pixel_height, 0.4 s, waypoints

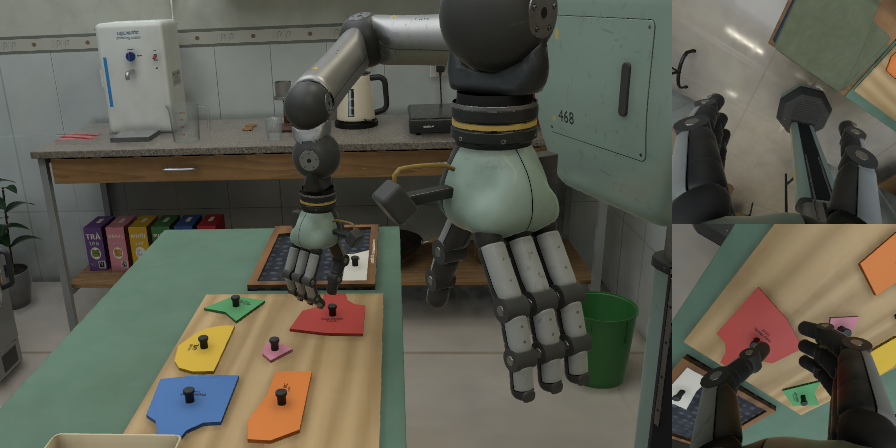R -46 484 1064, -2 100 0, -68 -2 -73, 33, tips 0 -26 145, 23 25 146, 0 24 147, -23 25 146. L 107 255 482, 0 100 0, -39 0 92, 126, tips 0 76 145, 23 -74 147, 0 -74 147, -23 -74 147. Base. Camera 570, -1 33 95, 100 4 0

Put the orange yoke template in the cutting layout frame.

R291336085501487498501t500500500i500500500m500500500r500500500 L487325315 B500500500
